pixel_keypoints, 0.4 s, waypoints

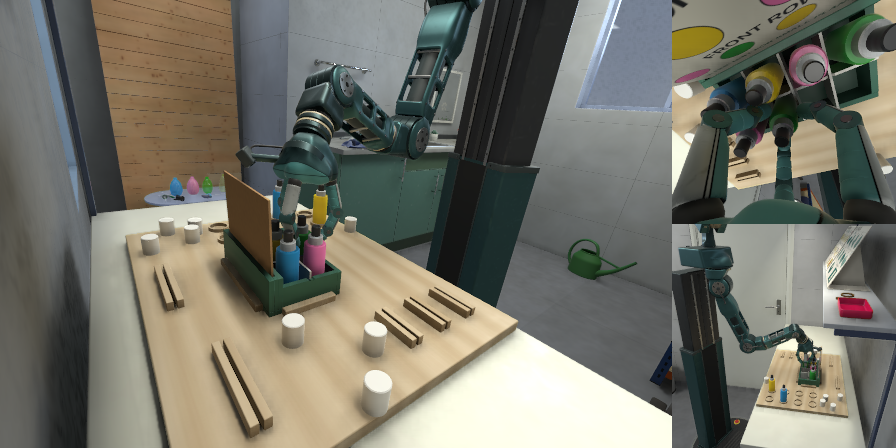R -57 18 512, -11 95 29, 31 -25 92, 36, tips 0 -26 152, 23 13 152, -23 13 152. Base. Camera 1158, 8 -93 -35

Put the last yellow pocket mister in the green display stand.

R474354501460472493476461507t500497500i503502500m497502500
